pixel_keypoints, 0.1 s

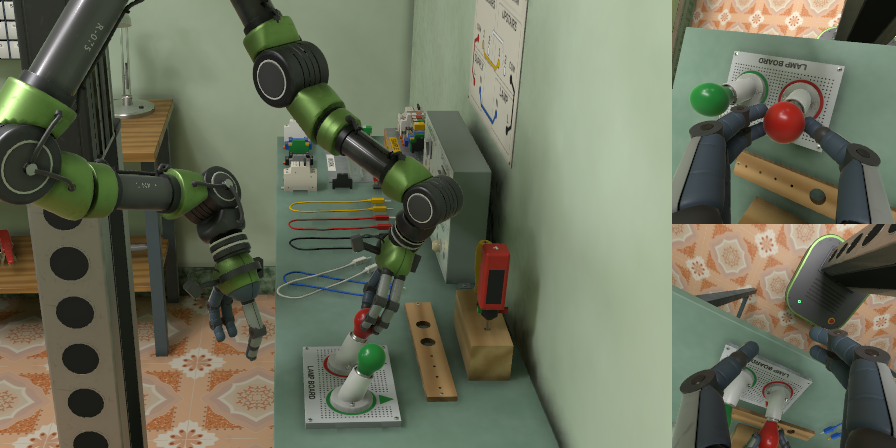R -154 184 1480, -2 91 42, -61 -34 71, 56, tips 0 -37 145, 12 36 146, -12 36 147. L 55 161 1573, -38 92 5, -22 -14 97, 37, tips 0 28 145, 12 -26 147, -12 -25 146. Base. Camera 906, 1 -91 -42

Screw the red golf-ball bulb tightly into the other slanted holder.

R400572500416688499389655501t500500500i500500500m500500500 L571553498536642494529642504t500486496i500510497m500508498 B500500500
